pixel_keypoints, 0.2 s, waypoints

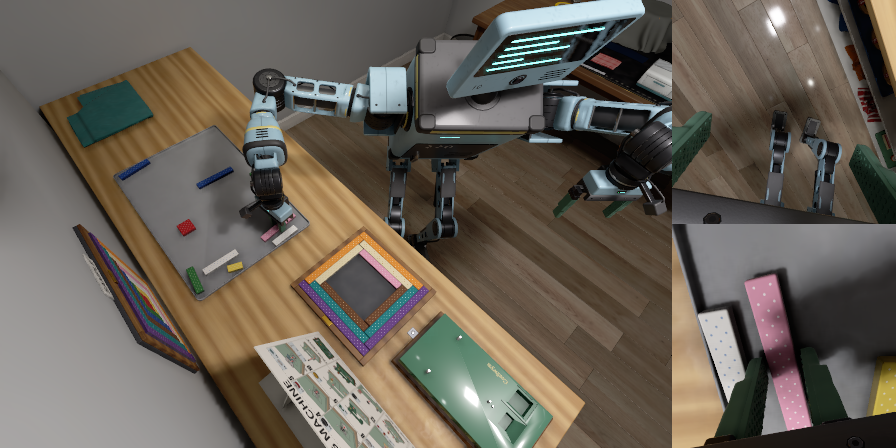R -181 2 1087, -2 54 84, -74 -58 36, 28. L 577 -29 808, -3 53 85, -100 0 -3, 110. Base. Camera 948, 3 -53 -85

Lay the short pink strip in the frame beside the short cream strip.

R436467502447507502437494502 L782431500 B500501500
